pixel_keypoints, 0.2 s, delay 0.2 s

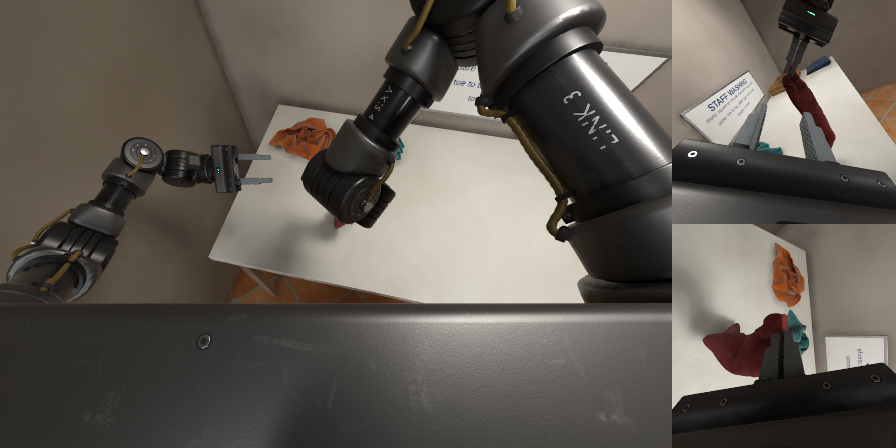R 8 -120 601, -19 -38 90, 4 -92 -38, 3. L -170 -134 628, 100 0 0, 0 97 26, 43. Base. Head 0 63. Camera 818, 0 -45 -89

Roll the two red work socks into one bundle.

R514435487500420485501410489 L381417500 B500500500 E499500
